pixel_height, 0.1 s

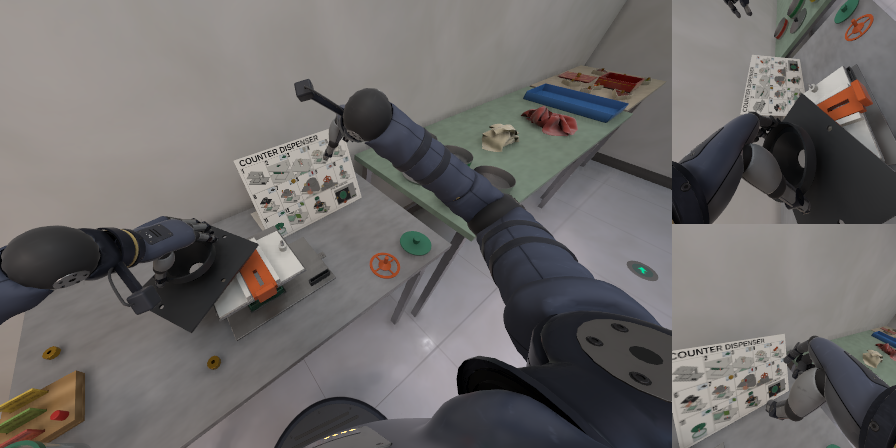R -12 281 532, -36 87 35, 22 -29 93, 43, tips 15 7 124, 15 87 125, 6 44 74, -10 40 66, -22 39 59. L -308 408 285, -25 94 23, -53 6 -85, 96, tips 16 19 121, 22 -109 123, 4 -105 126, -13 -102 121, -28 -100 105. Base. Head -21 47. Camera 661, 0 73 68, 100 0 0

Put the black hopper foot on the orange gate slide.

R330142380500500500499t499500500i500500500m500500499r500500500l500500500 L210247255500518500499t495477504i497529506m502522501r501508502 B500500500
